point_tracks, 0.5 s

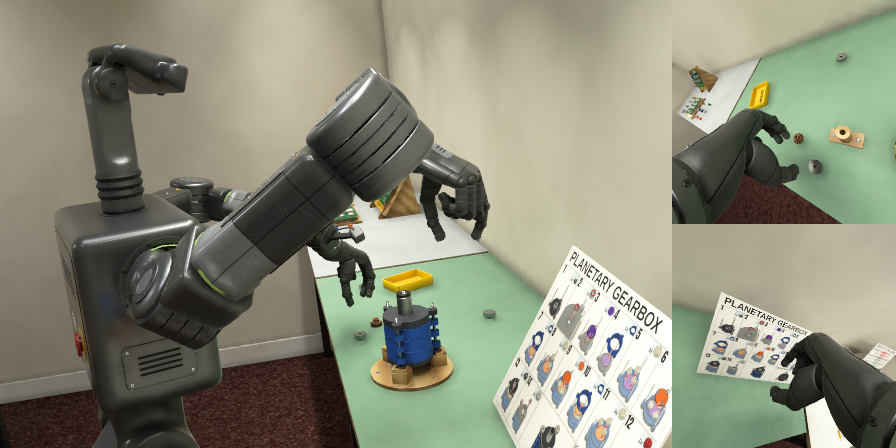R 172 10 1001, 12 96 24, 94 -3 -35, 21, tips 15 22 124, 15 72 126, 6 44 74, -10 40 66, -22 39 59. L 48 156 1549, 12 96 24, -61 26 -75, 42, tips 15 -18 125, 23 -75 126, 6 -75 125, -10 -40 66, -21 -39 60. Base. Camera 628, -12 -96 -24
0: (449.5, 146.3, 0.972)
1: (442.2, 230.6, 1.008)
2: (471.4, 229.7, 0.994)
3: (0.015, 0.022, 0.124)
4: (0.015, 0.072, 0.126)
5: (0.006, 0.044, 0.074)
6: (-0.010, 0.040, 0.066)
7: (-0.022, 0.039, 0.059)
10: (350.6, 242.0, 1.521)
11: (348.6, 299.3, 1.526)
12: (365.3, 289.9, 1.573)
13: (0.015, -0.018, 0.125)
14: (0.023, -0.075, 0.126)
15: (0.006, -0.075, 0.125)
16: (-0.010, -0.040, 0.066)
17: (-0.021, -0.039, 0.060)
base: (0.000, 0.000, 0.000)

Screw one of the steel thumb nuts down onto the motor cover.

0: (449.5, 146.0, 0.972)
1: (442.2, 230.3, 1.009)
2: (471.4, 229.4, 0.994)
3: (0.015, 0.021, 0.124)
4: (0.015, 0.071, 0.126)
7: (-0.021, 0.039, 0.059)
10: (353.3, 227.8, 1.665)
11: (353.9, 280.4, 1.667)
12: (364.7, 271.8, 1.720)
13: (0.015, -0.019, 0.125)
15: (0.007, -0.075, 0.125)
17: (-0.021, -0.039, 0.059)
